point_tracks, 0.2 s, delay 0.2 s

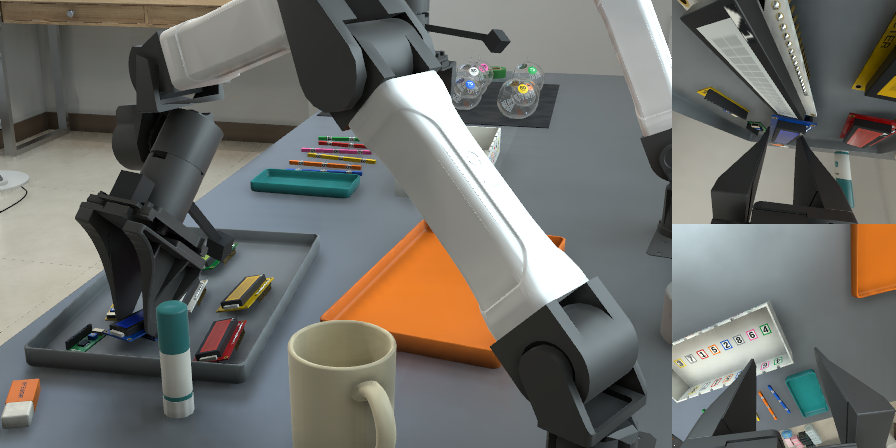R 138 -142 1259, 1 95 31, -44 29 -85, 75. L -189 91 880, -36 89 -28, 83 17 -53, 35. Camera 401, -1 -94 -33
0: (437.6, 31.0, 1.222)
1: (446.8, 113.2, 1.300)
2: (423.2, 126.3, 1.219)
10: (190.0, 207.7, 0.914)
11: (159.7, 324.5, 0.865)
12: (118.8, 311.5, 0.894)

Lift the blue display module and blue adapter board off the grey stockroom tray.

0: (432.5, 29.5, 1.212)
1: (439.4, 114.7, 1.285)
2: (416.3, 124.3, 1.206)
10: (193.6, 204.0, 0.913)
11: (159.3, 319.1, 0.866)
12: (126.1, 308.9, 0.890)
